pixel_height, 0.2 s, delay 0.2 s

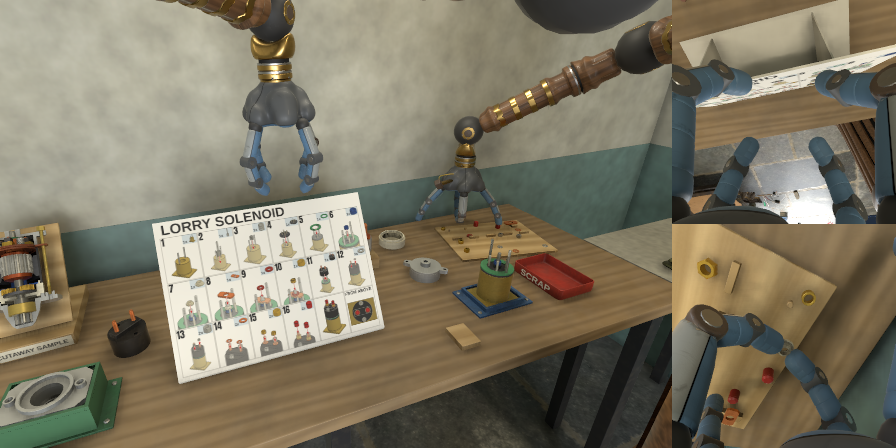R 376 526 1110, 0 100 0, 18 0 98, 10, tips 0 -14 163, 123 0 174, 0 15 163, -122 0 174. L -106 240 713, 0 100 0, 62 0 78, 86, tips 0 52 179, 53 0 179, 0 -53 179, -53 0 179. Base. Camera 569, -1 43 90, 100 3 0

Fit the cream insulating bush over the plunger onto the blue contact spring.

R459213069500503500490t500504497i500500500m500493496r501500500 L284177328500500500499t500500500i500500500m500500500r500500500 B500500500
